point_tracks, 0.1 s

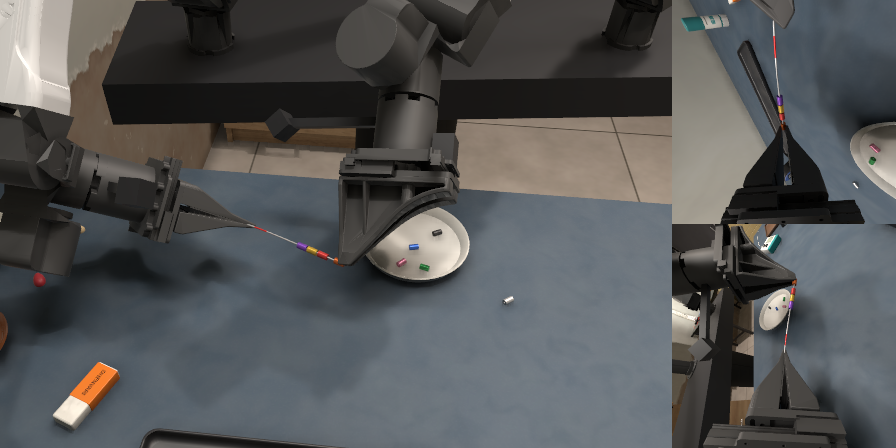R -93 -1 651, 85 23 48, -28 96 3, 0. L 10 27 605, -11 98 -15, 31 18 93, 5. Camera 525, 1 -72 -70
0: (121.5, 191.6, 0.594)
1: (245.0, 212.3, 0.651)
2: (239.6, 231.6, 0.652)
10: (359.6, 127.8, 0.624)
11: (349.9, 253.7, 0.617)
12: (342.0, 249.9, 0.594)

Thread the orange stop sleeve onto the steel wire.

0: (121.6, 191.3, 0.594)
1: (245.1, 212.0, 0.651)
2: (239.6, 231.3, 0.651)
10: (359.7, 127.9, 0.624)
11: (349.4, 253.5, 0.615)
12: (343.0, 250.5, 0.596)
